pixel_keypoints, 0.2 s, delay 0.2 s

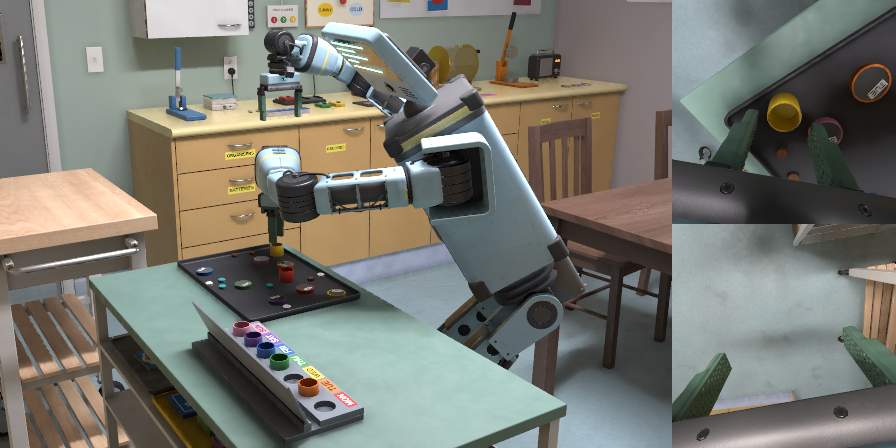R -164 -322 2298, -1 96 29, -80 17 -57, 110. L -160 30 2084, -1 96 29, -24 28 -93, 50. Base. Camera 702, 0 -96 -29

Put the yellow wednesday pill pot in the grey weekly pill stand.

R443275500 L440463503436533503444521503
